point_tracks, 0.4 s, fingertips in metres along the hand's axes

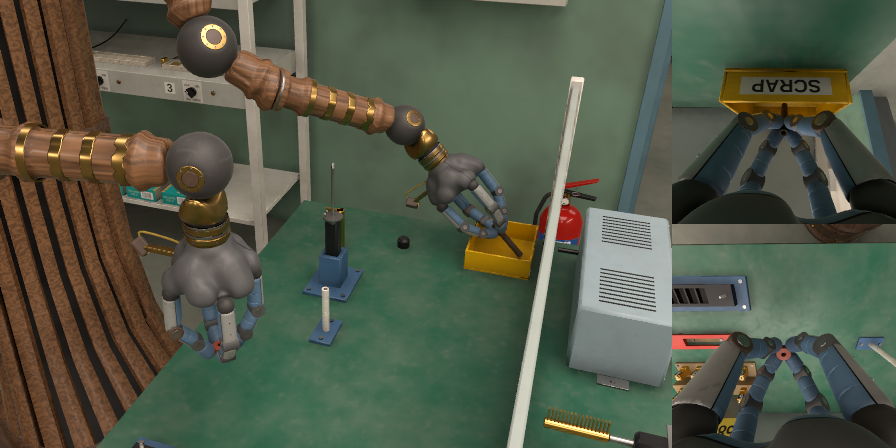R -165 172 981, 0 86 50, 91 -21 36, 14, tips 0 -17 177, 17 0 178, 0 17 178, -17 0 178. L 330 4 1420, 68 72 13, -22 3 97, 8, tips 0 14 178, 14 0 179, -1 -14 179, -13 1 179. Camera 1550, -1 -86 -50
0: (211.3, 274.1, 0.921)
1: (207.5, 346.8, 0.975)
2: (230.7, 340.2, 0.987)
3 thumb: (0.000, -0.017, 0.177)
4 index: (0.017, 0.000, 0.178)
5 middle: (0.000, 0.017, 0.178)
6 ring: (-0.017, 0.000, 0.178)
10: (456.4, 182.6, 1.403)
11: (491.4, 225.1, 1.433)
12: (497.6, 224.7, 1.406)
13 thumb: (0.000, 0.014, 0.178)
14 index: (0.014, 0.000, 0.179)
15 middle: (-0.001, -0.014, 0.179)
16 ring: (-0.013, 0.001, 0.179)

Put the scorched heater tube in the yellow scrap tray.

0: (211.4, 274.0, 0.921)
1: (212.5, 345.3, 0.978)
2: (226.0, 341.4, 0.985)
3 thumb: (0.000, 0.001, 0.166)
4 index: (-0.009, 0.001, 0.161)
5 middle: (-0.001, -0.007, 0.164)
6 ring: (0.010, -0.004, 0.160)
10: (456.0, 181.1, 1.402)
11: (490.1, 223.8, 1.436)
12: (497.9, 223.3, 1.401)
13 thumb: (0.000, 0.020, 0.177)
14 index: (0.020, 0.000, 0.178)
15 middle: (-0.001, -0.020, 0.178)
16 ring: (-0.020, 0.000, 0.178)
